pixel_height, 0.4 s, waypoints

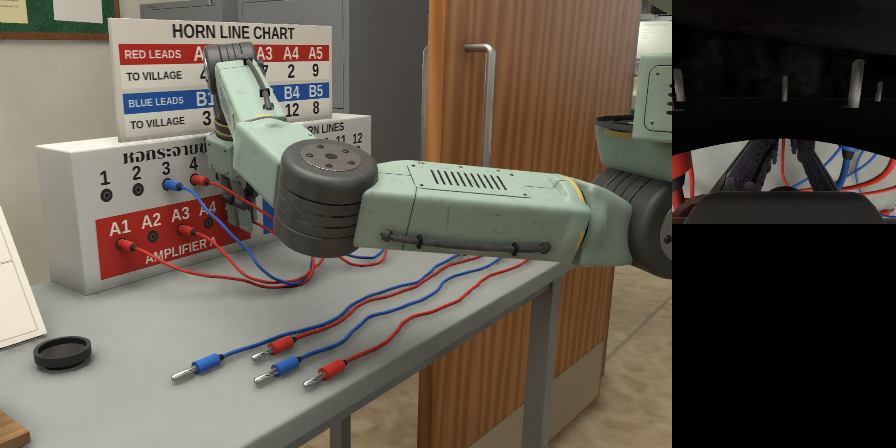R -147 252 1050, 0 94 35, 62 -27 74, 12. Base. Camera 324, 0 25 97, 100 1 0

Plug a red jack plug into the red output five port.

R244214071502500502510 B500500500
